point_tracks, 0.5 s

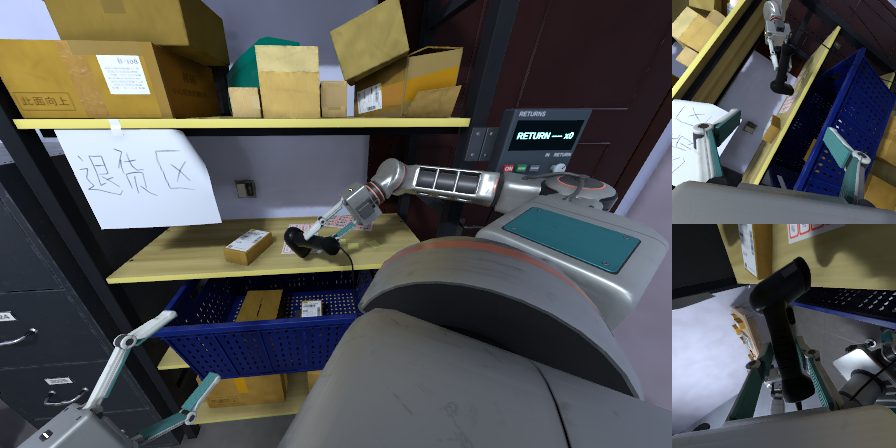R -51 41 586, -78 63 -2, 55 70 46, 39. L -242 210 380, 36 -41 84, 32 90 31, 133. Camera 433, 0 -89 -45
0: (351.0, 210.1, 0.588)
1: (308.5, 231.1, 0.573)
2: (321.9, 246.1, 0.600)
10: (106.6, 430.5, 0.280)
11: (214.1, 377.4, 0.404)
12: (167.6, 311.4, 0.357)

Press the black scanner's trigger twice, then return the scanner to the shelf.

0: (371.2, 202.5, 0.616)
1: (337.1, 228.6, 0.647)
2: (349.6, 235.5, 0.671)
10: (102.5, 434.1, 0.277)
11: (213.6, 381.6, 0.402)
12: (163.2, 310.6, 0.352)
